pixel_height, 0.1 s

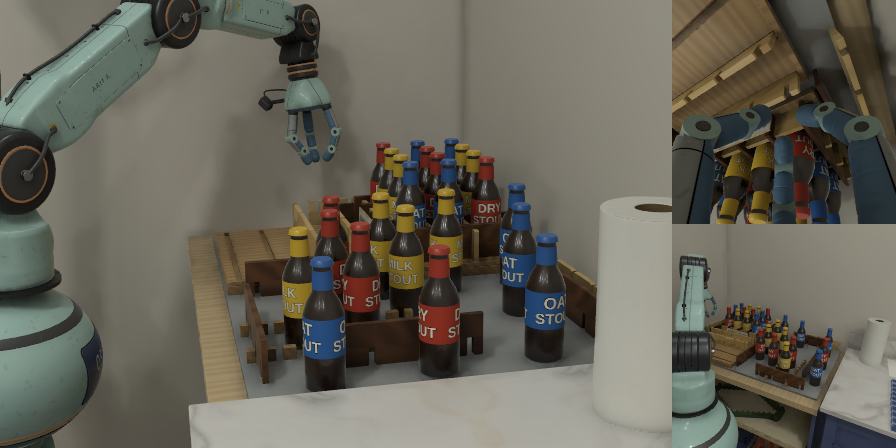R -48 333 1825, 13 99 -10, 77 -4 64, 26, tips 0 -21 147, 18 10 146, -18 10 146. Base. Camera 511, -1 25 97, 100 3 0

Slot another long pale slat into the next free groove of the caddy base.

R326158165503458493499t500500499i499500500m500500500
